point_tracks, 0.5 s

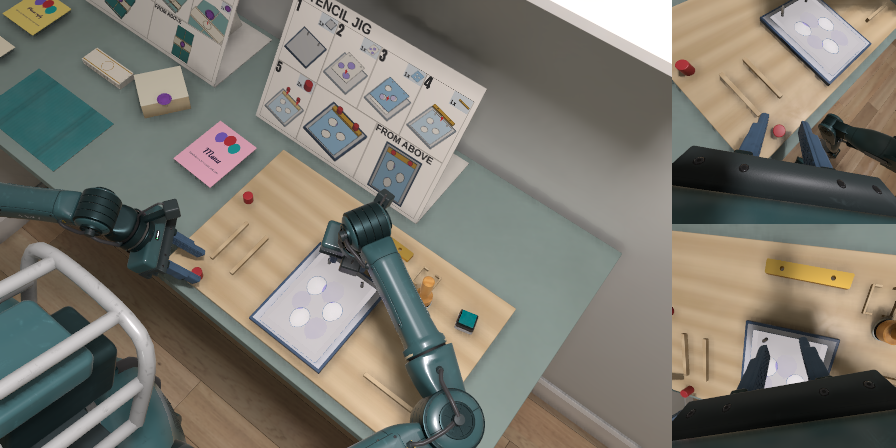R 23 65 1219, -10 30 95, 95 31 1, 42. L -251 72 1216, 59 44 68, -6 86 -51, 42. Base. Camera 1151, 4 -51 -86
0: (357.2, 241.5, 1.105)
1: (331.5, 254.3, 1.219)
2: (364.6, 265.2, 1.220)
10: (140.7, 234.5, 1.134)
11: (190.6, 279.4, 1.200)
12: (196.2, 248.1, 1.232)
base: (0.000, 0.000, 0.000)

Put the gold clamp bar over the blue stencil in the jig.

0: (379.5, 233.6, 1.119)
1: (343.8, 247.2, 1.226)
2: (377.1, 247.2, 1.240)
10: (140.7, 234.5, 1.134)
11: (190.6, 279.4, 1.200)
12: (196.3, 248.1, 1.232)
